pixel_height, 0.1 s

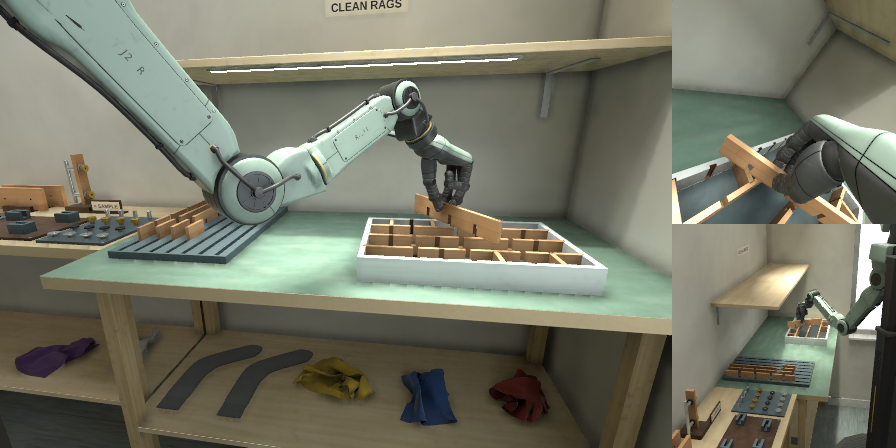R 244 179 775, 9 99 6, 92 -10 38, 3, tips 19 44 149, 31 66 150, 7 67 150, -13 46 70. Base. Camera 295, 0 28 96, 100 2 0

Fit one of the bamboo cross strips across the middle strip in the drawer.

R470203116499528499497t503522492i498489496m500490495r500500500 B500500500
